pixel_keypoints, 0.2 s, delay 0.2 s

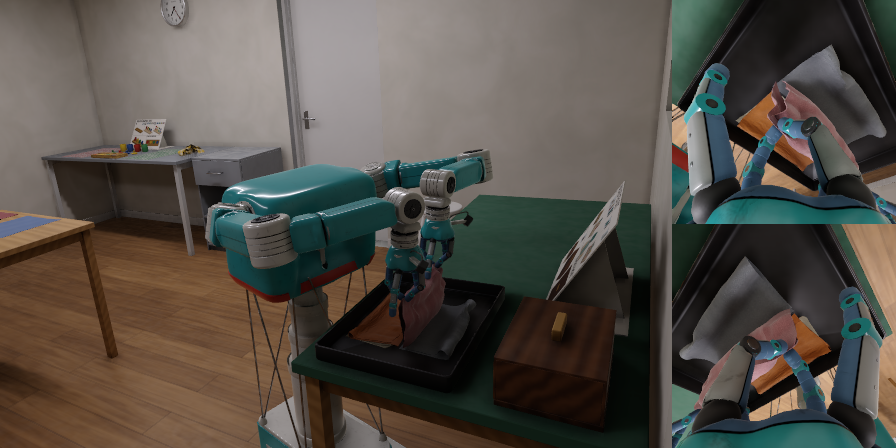R 155 164 1138, 6 95 30, -88 -9 47, 0, tips 0 -4 119, 76 0 122, 0 9 118, -75 0 121. L 261 104 1316, 5 95 31, 88 10 -46, 0, tips 0 0 120, 75 0 121, 0 -11 120, -76 0 121. Base. Camera 635, -8 -95 -29

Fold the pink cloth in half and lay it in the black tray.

R569536500573612501565610501t500523480i500500500m500470473r500500500 L601497501603563501596562501t500475476i501500500m500534469 B500500500
